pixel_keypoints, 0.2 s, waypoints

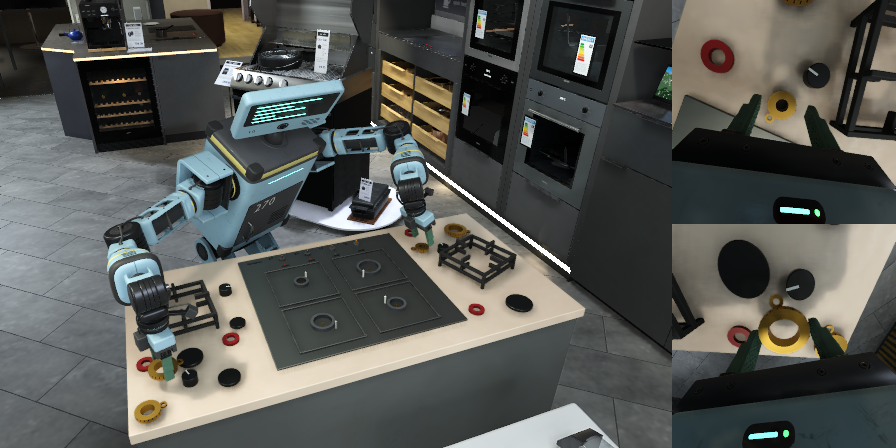R -406 332 1217, -1 87 49, 61 39 -69, 66. L 289 45 1728, 28 72 63, 58 39 -71, 62. Base. Camera 1812, 0 -87 -49

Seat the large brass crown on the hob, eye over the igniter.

R361621529365666527370695529 L579479500594526500577511500 B500500500
